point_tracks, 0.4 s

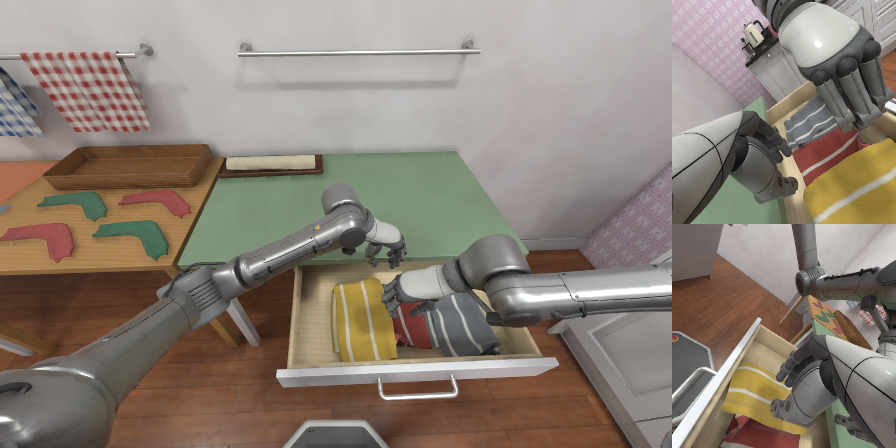R 157 200 578, -6 67 74, -99 -12 3, 26, tips 15 30 134, 25 72 135, 6 73 135, -11 74 131. L 126 103 671, 3 69 72, -100 8 -4, 30, tips 15 -28 134, 25 -74 136, 6 -74 136, -11 -74 131. Base. Head 0 46. Camera 1427, 0 -69 -72
0: (419.6, 284.7, 0.490)
1: (413.7, 311.9, 0.577)
2: (393.5, 309.2, 0.579)
3: (0.015, 0.030, 0.134)
4: (0.025, 0.072, 0.135)
5: (0.006, 0.073, 0.135)
6: (-0.011, 0.074, 0.131)
10: (387.9, 231.8, 0.584)
11: (372.9, 262.6, 0.670)
12: (391.6, 261.0, 0.672)
13: (0.015, -0.028, 0.134)
14: (0.025, -0.074, 0.136)
15: (0.006, -0.074, 0.136)
16: (-0.011, -0.074, 0.131)
base: (0.000, 0.000, 0.000)
head: (0.000, 0.799)

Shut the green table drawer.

0: (441.9, 287.1, 0.474)
1: (426.6, 313.9, 0.565)
2: (404.9, 305.2, 0.569)
3: (0.015, 0.028, 0.134)
4: (0.025, 0.073, 0.135)
5: (0.006, 0.074, 0.135)
10: (371.9, 225.5, 0.572)
11: (360.2, 258.9, 0.657)
12: (380.4, 253.5, 0.664)
13: (0.014, -0.024, 0.134)
14: (0.025, -0.078, 0.136)
15: (0.006, -0.078, 0.136)
16: (-0.011, -0.078, 0.131)
